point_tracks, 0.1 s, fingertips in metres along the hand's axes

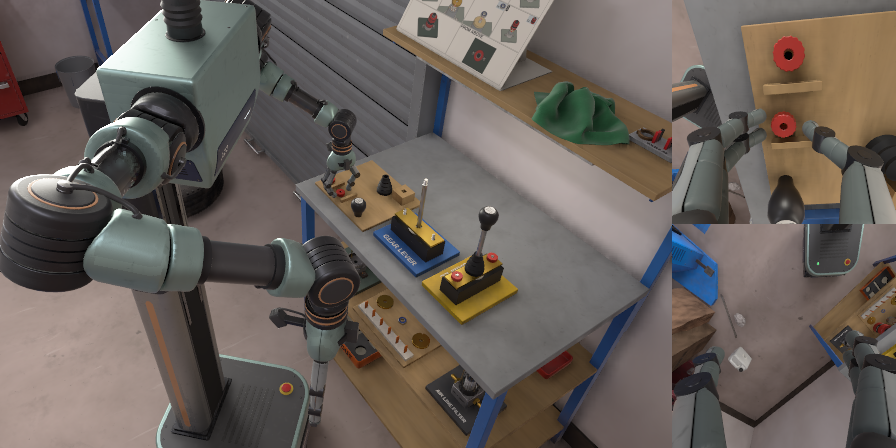R -16 234 886, -2 74 68, 20 -66 72, 126, tips 0 -75 146, 12 74 147, -12 74 147. L 14 -110 1771, -2 74 68, 90 -28 33, 39, tips 0 29 146, 12 -27 147, -12 -27 147. Base. Camera 1152, 2 -74 -68
0: (325.1, 325.1, 0.805)
1: (314.1, 414.4, 0.833)
2: (333.9, 334.7, 0.939)
3 thumb: (0.000, -0.075, 0.146)
4 index: (0.012, 0.074, 0.147)
5 middle: (-0.012, 0.074, 0.147)
10: (340.6, 156.6, 1.689)
11: (347.9, 185.5, 1.780)
12: (331.1, 190.4, 1.761)
13 thumb: (0.000, 0.029, 0.146)
14 index: (0.012, -0.027, 0.147)
15 middle: (-0.012, -0.027, 0.147)
base: (0.000, 0.000, 0.000)

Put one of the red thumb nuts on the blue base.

0: (325.2, 325.0, 0.805)
1: (314.2, 414.3, 0.834)
2: (333.9, 334.6, 0.939)
10: (340.5, 159.0, 1.694)
11: (348.0, 187.6, 1.785)
12: (331.2, 192.6, 1.765)
